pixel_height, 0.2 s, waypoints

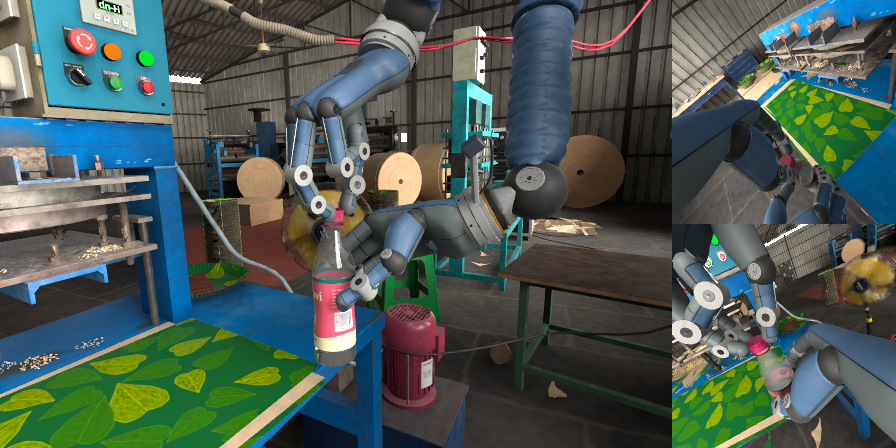R -4 203 555, -74 60 -32, -40 0 92, 50, tips 26 36 197, 36 112 199, 7 112 200, -22 107 194. L -7 70 552, 0 100 0, 77 0 64, 23, tips 26 -48 198, 42 -97 199, 12 -98 199, -18 -69 90. Camera 364, -1 18 98, 100 3 0

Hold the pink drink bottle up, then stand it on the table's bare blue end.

R337285163500500500486t504523495i501485497m500493498 L331202293500565501485t502492498i499503499m500502499r500500500
